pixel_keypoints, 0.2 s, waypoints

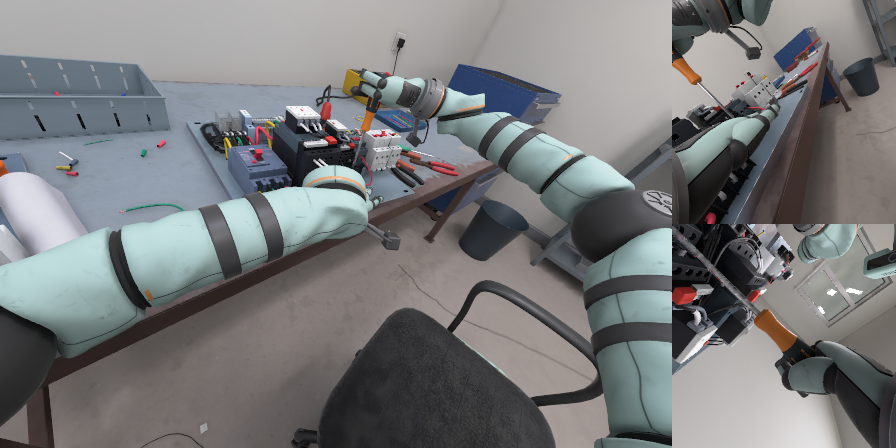R 35 -261 434, -76 -58 30, -54 32 -78, 0, tips 31 65 78, 15 33 53, 5 34 54. L 40 3 485, 2 57 82, -27 79 -54, 25, tips 47 -87 63, 22 -121 81, 3 -129 86. Base. Head -28 15. Camera 316, 24 -72 -65

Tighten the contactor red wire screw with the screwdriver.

R570328468531285524522280531t498504495i501505494m501504496 L523437500t501500500i500500500m500500500 B500500500 E500501
